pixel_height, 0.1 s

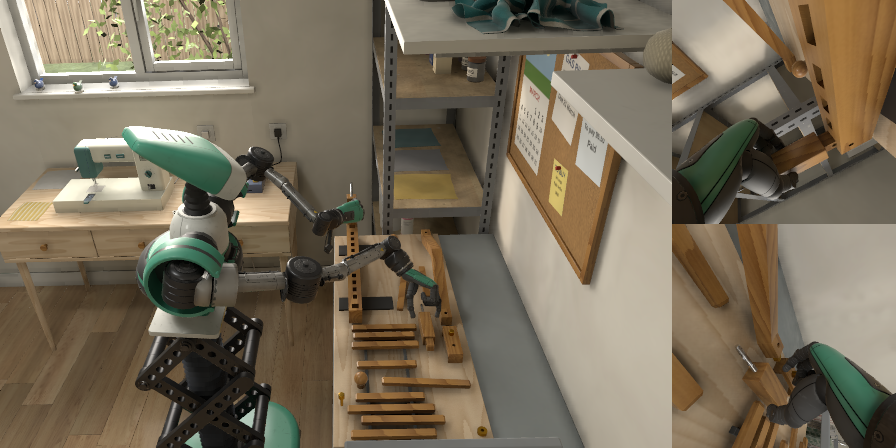R 228 1119 1312, 0 82 -57, 100 0 0, 36, tips 15 12 125, 15 82 126, 6 44 74, -10 40 66, -22 39 60. L 27 1036 1796, -1 19 98, -100 -1 -1, 17, tips 16 -24 124, 15 -67 125, 7 -45 62, -10 -43 56, -22 -42 51. Base. Camera 1185, -2 52 85, 100 3 0

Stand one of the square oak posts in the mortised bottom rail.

R424312066t500500500i500500500m500501500r500500500l500500500 L351208144500500500484t500482496i503517495m500500500r500500500l500500500 B500500500
